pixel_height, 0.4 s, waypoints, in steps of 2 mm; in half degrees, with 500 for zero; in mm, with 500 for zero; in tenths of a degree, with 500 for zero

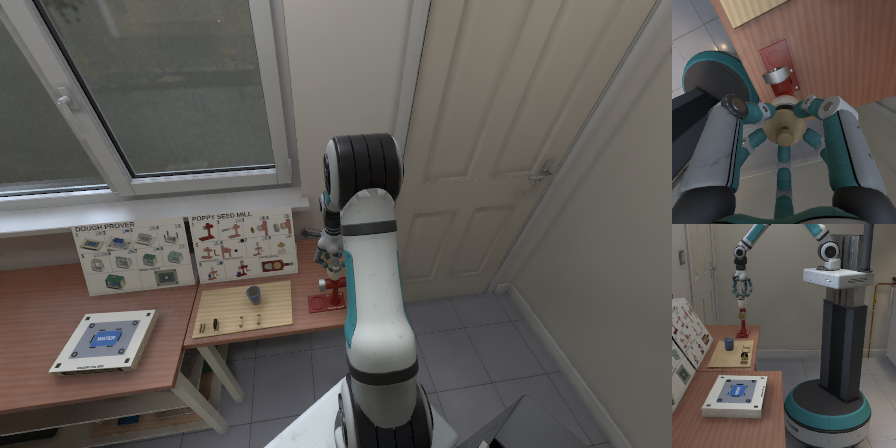R -7 745 637, 0 100 -1, 91 0 41, 48, tips 0 -30 146, 30 -10 146, 19 27 146, -19 27 146, -30 -9 146. Base. Camera 1731, 0 67 74, 100 0 0

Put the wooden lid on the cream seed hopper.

R334262490500500499485t500514494i479506490m487481490r514482490l522508489 B500500500
